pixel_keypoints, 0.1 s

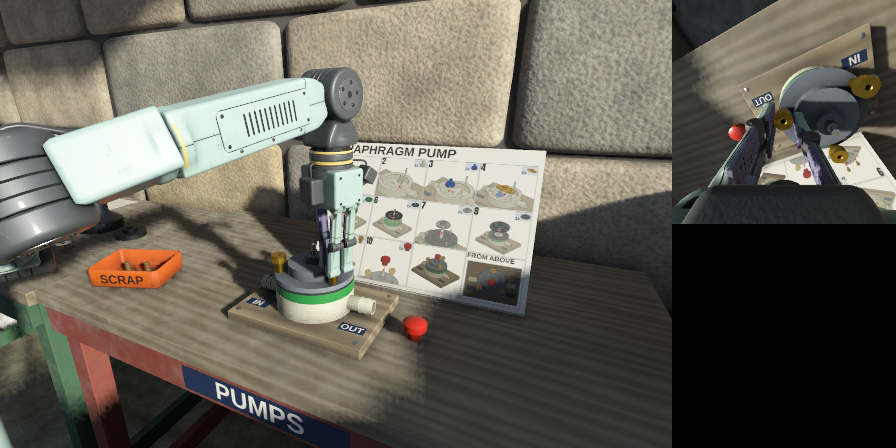R -5 56 600, 1 95 32, -63 -24 74, 22. Base. Camera 372, -1 -95 -33

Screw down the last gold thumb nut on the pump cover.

R494440499497559497495544502 B500500500
